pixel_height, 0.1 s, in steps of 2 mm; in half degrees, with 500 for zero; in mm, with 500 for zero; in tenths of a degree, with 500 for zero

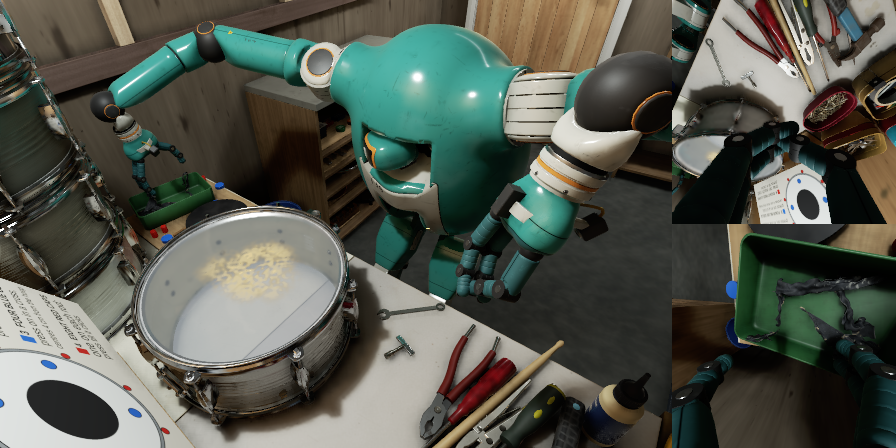R -533 537 916, 15 96 23, -54 28 -79, 112, tips 0 -65 145, 12 64 147, -12 63 147. L 137 349 288, -40 91 -7, 2 -6 -100, 0, tips 0 -1 139, 12 7 141, -12 1 145. Base. Camera 1378, -5 64 77, 100 7 0

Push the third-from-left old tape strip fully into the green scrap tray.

R162175419502485498481t500509500i500488500m500488500 L473288514t500508503i500487507m500493503 B500500500
